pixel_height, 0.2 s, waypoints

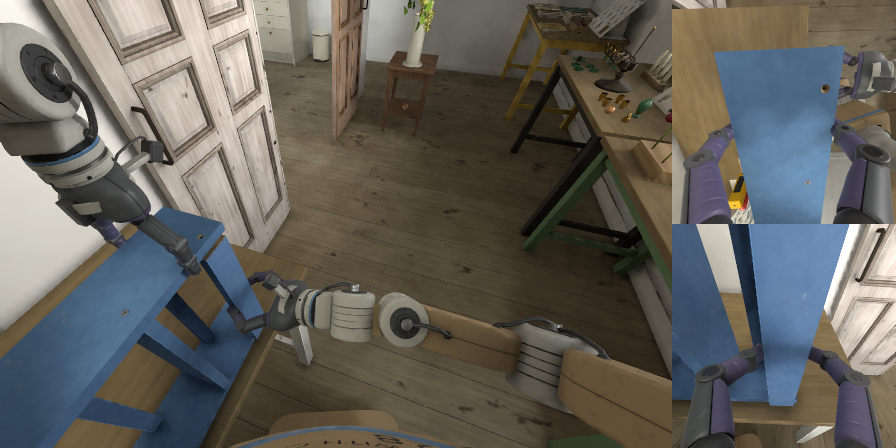R -181 486 244, -88 36 30, 32 -1 95, 43, tips 0 -27 145, 0 32 145. L -252 316 222, 1 100 0, 95 -1 -32, 102, tips 0 59 147, 0 -60 147. Base. Camera 671, 0 75 66, 100 0 0

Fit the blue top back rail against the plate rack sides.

R240296184500494500485t500536484i500447469 L157256352499501500485t500456495i500568484 B500500500
